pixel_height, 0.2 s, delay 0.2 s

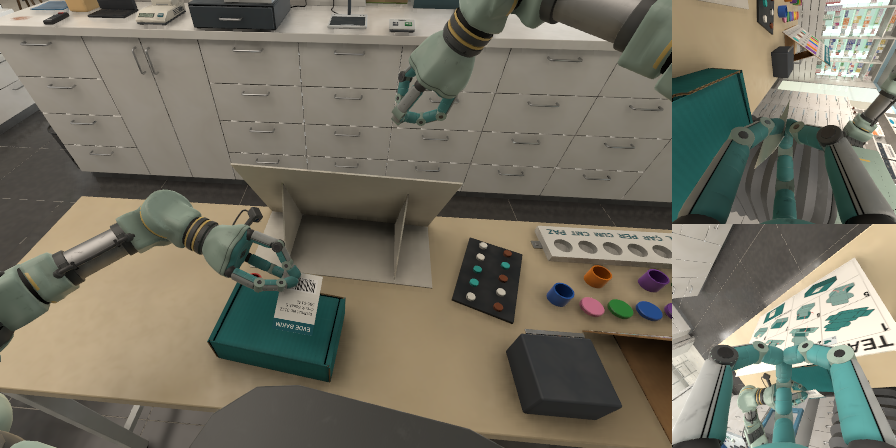R 117 278 529, -34 89 30, 27 39 -88, 0, tips 0 -8 133, 6 3 134, -7 4 134. L -74 451 318, 91 27 -32, 39 -82 42, 0, tips 0 6 145, 5 -4 147, -6 -2 146. Base. Camera 622, 0 72 70, 100 0 0

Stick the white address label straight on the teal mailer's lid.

R359120310519473501501t500503498i495499497m505497497 L265282149510505492529t500480486i472517476m528514477 B500500500
